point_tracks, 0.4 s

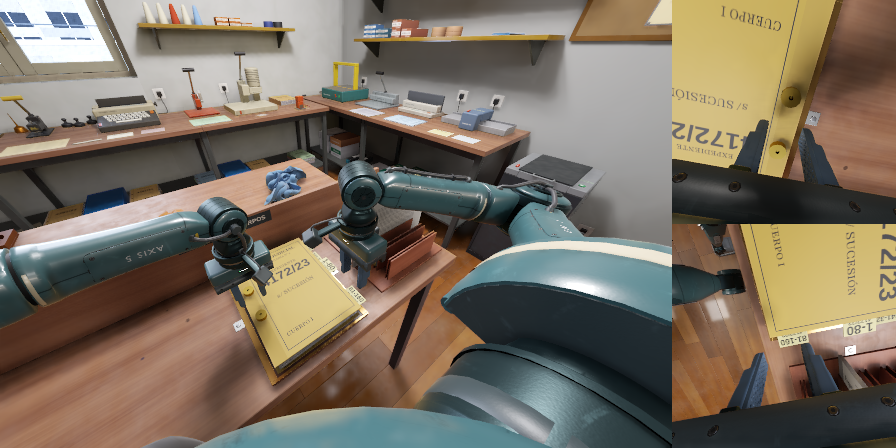R 37 105 482, 1 79 62, -61 -48 63, 40. L -184 156 505, 0 78 62, -81 37 -46, 36. Base. Head -35 38. Camera 510, 0 -79 -62
0: (355.6, 229.0, 0.408)
1: (362.6, 282.4, 0.463)
2: (343.6, 264.6, 0.501)
10: (236.4, 256.0, 0.430)
11: (238.2, 300.7, 0.492)
12: (263.2, 287.6, 0.518)
base: (0.000, 0.000, 0.000)
head: (-0.609, 0.665)

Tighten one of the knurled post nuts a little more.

0: (355.5, 228.9, 0.408)
1: (362.5, 282.4, 0.463)
2: (343.5, 264.5, 0.501)
10: (245.5, 273.9, 0.420)
11: (247.4, 318.8, 0.479)
12: (270.5, 301.7, 0.510)
